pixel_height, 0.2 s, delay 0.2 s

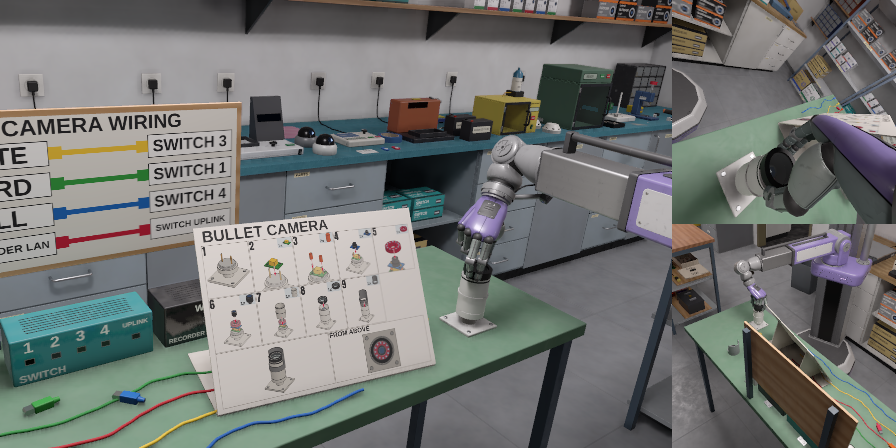R 316 476 1103, -6 99 8, -50 4 -87, 48, tips 14 13 122, 23 76 123, 7 77 124, -8 28 64, -17 31 56. Base. Camera 604, 3 35 94, 100 -8 0

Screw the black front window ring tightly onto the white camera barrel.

R476267125491500493485t502518497i499491499m500490498r500500498l500500501 B500500500
